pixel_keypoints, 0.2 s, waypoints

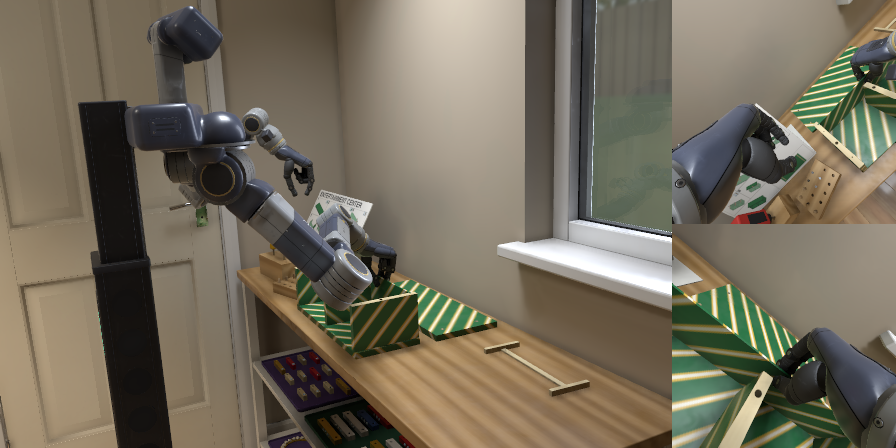R 118 149 1551, 17 93 31, 83 -31 46, 0, tips 16 36 123, 23 47 125, 6 45 124, -10 43 56, -22 42 51. L -101 -94 1713, 6 98 19, -99 9 -13, 9, tips 15 -30 124, 15 -64 125, 6 -44 75, -10 -40 66, -22 -39 59. Base. Camera 1330, -6 -98 -20

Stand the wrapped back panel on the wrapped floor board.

R537522500541587500547583500t500526489i495485492m498485489r500500500l500500500 L461388500458451500471450500t500500500i500500500m500500499r500500500l501500500 B500500500
